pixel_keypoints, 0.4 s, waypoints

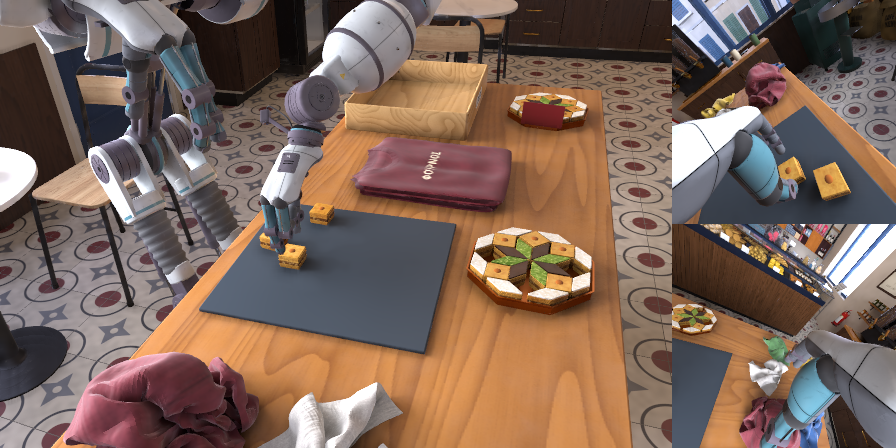R -198 -127 668, 5 84 54, 79 30 -53, 119, tips 21 -14 152, 30 130 154, 6 130 155. L -91 20 1052, 5 85 53, 33 -52 79, 30, tips 21 -23 153, 22 -93 155, 9 -54 93. Base. Camera 652, -5 -84 -54

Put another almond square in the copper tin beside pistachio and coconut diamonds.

R312185500 L447437499458511497450530502t500499500i500500500m500500500 B500500500
